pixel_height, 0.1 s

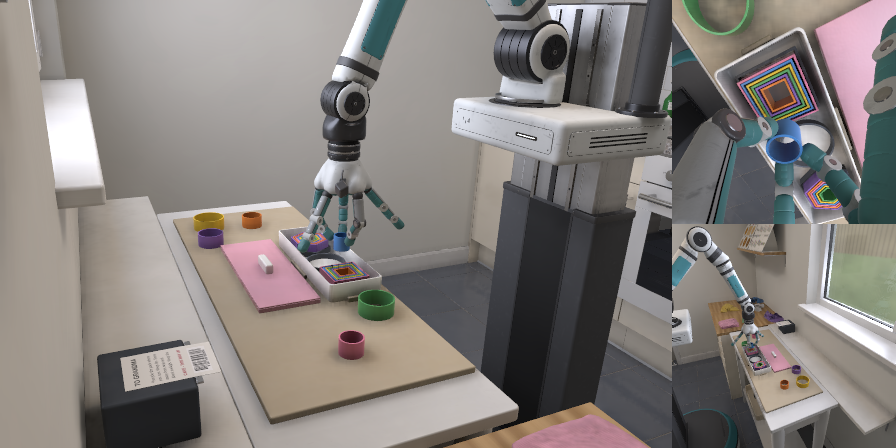R 21 388 1023, 1 100 -1, -55 1 83, 29, tips 0 -22 147, 107 -35 134, 14 19 146, -13 18 147, -110 -36 132. Base. Camera 496, 1 34 94, 100 -2 0

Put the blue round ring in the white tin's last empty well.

R330228104501501501485t500503499i503499498m499499500r502497499l500500500 B500500500
